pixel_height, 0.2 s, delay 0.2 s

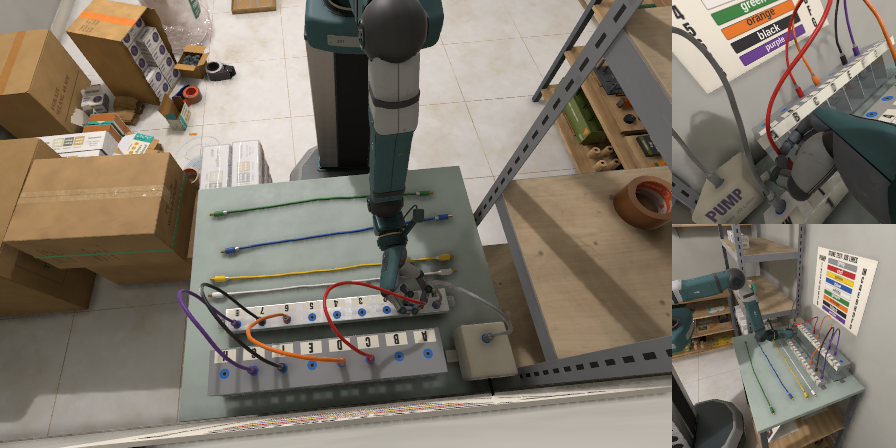R 157 751 174, 70 29 -65, -68 0 -73, 0, tips 17 35 107, 19 51 108, 7 45 63. Base. Camera 827, -3 90 44, 100 3 0

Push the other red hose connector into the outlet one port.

R421308074500501500500t502514492i503487491m500500500 B500500500
